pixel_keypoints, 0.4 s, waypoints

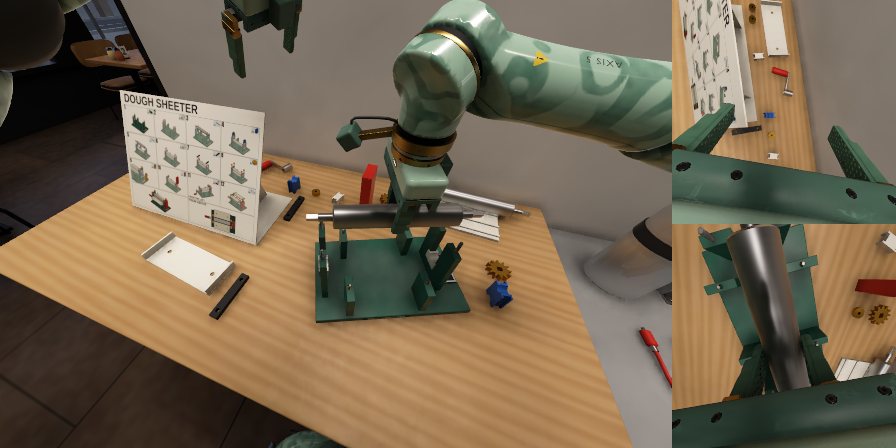R 99 -15 371, 0 61 79, -5 -79 61, 39. L -132 -315 418, -28 26 92, 64 -67 38, 110. Base. Head 5 47. Camera 444, 0 -69 -73

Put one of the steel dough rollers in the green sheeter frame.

R564459642551544623546511595 L429132500 B500500500
